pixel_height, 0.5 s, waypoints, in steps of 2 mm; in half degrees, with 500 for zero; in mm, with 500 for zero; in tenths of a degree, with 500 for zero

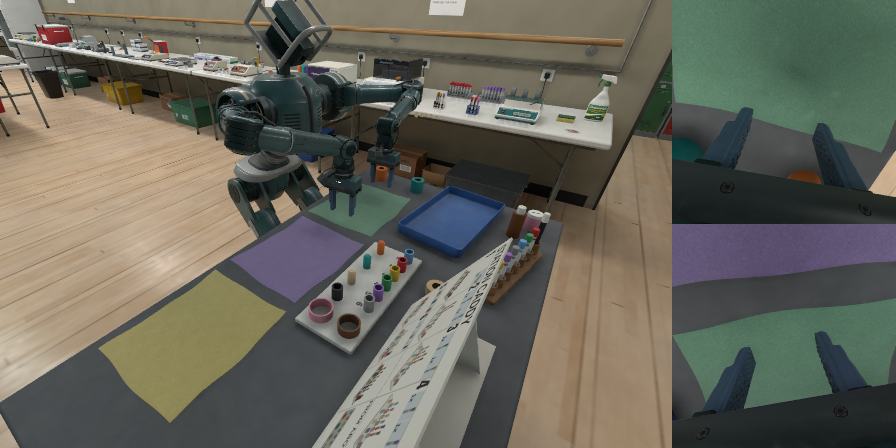R 27 552 938, 0 100 0, -84 0 54, 59. L 178 552 1145, 0 100 0, -84 0 55, 60. Base. Camera 1333, 1 55 84, 100 -1 0

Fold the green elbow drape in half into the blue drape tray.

R341209388500504500500 L379181388500503500500
